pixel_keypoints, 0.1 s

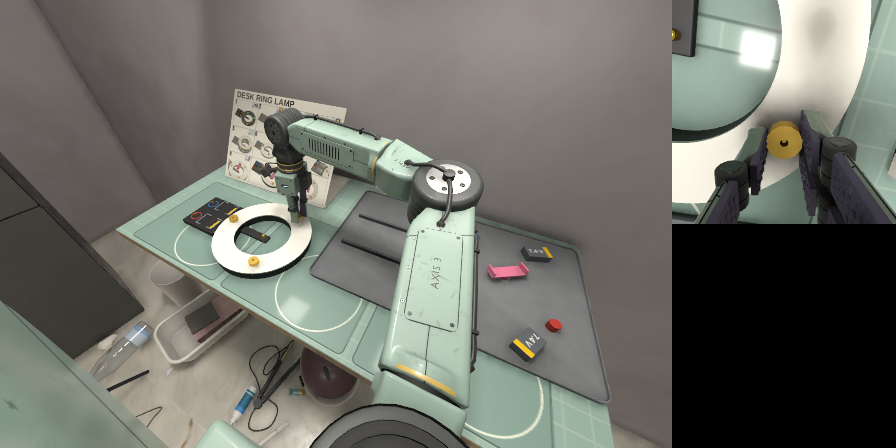R -110 -30 723, 0 73 68, 30 -65 70, 22. Base. Head 28 43. Camera 521, 0 -73 -68

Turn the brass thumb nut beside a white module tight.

R456429501457488505462478495 B500500500
